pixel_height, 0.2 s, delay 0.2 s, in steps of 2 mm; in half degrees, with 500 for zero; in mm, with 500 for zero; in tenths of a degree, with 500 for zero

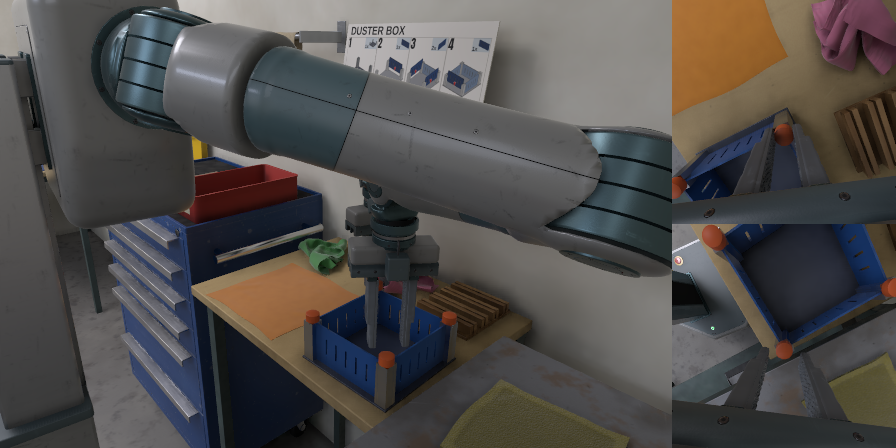R 85 443 663, 0 100 0, 100 0 9, 41. L 89 475 920, 0 100 0, 90 0 43, 25. Base. Camera 1428, 0 36 93, 100 -1 0

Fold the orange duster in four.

R387336492 L376278478500500500515 B500500500
